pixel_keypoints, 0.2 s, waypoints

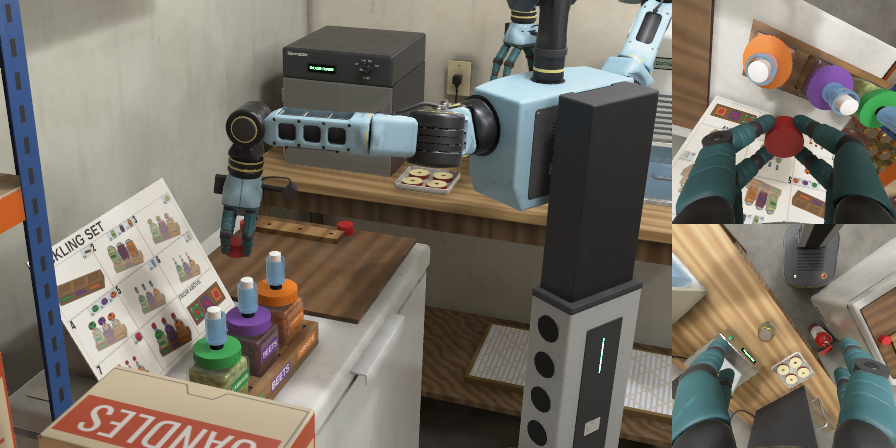R 439 -352 2204, 0 92 39, -83 22 -51, 112, tips 19 -66 131, 19 66 131, -19 66 131, -19 -66 131. L -172 35 1603, -14 91 40, -2 40 -92, 17, tips 19 16 129, 19 -17 130, -19 -17 130, -19 18 130. Base. Camera 905, 0 -92 -40

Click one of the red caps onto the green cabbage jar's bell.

R684206500 L398445450392550452389542443t499489495i500521491m500520491r500479490 B500500500
